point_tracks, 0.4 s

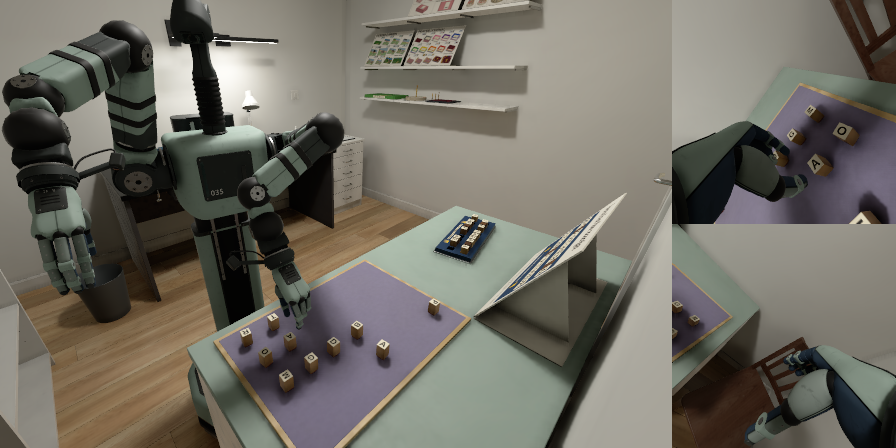R -366 61 461, 1 89 45, 52 38 -76, 81, tips 13 -10 103, 18 89 104, 3 90 105, -11 90 102. L -92 199 661, 2 89 45, -63 -34 70, 20, tips 13 -17 104, 13 -62 105, 5 -37 62, -8 -34 55. Base. Camera 561, -1 -89 -45
0: (53.4, 187.3, 0.407)
1: (89.8, 248.9, 0.499)
2: (84.1, 281.9, 0.423)
3: (0.013, -0.010, 0.103)
4: (0.018, 0.089, 0.104)
5: (0.003, 0.090, 0.105)
6: (-0.011, 0.090, 0.102)
10: (286.6, 270.6, 0.606)
11: (286.7, 312.1, 0.675)
12: (296.8, 322.6, 0.647)
13: (0.013, -0.017, 0.104)
14: (0.013, -0.062, 0.105)
15: (0.005, -0.037, 0.062)
16: (-0.008, -0.034, 0.055)
base: (0.000, 0.000, 0.000)

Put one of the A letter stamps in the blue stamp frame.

0: (54.6, 187.3, 0.407)
1: (90.6, 248.9, 0.500)
2: (85.0, 281.9, 0.423)
10: (283.4, 272.7, 0.602)
11: (283.8, 314.4, 0.671)
12: (293.8, 325.0, 0.643)
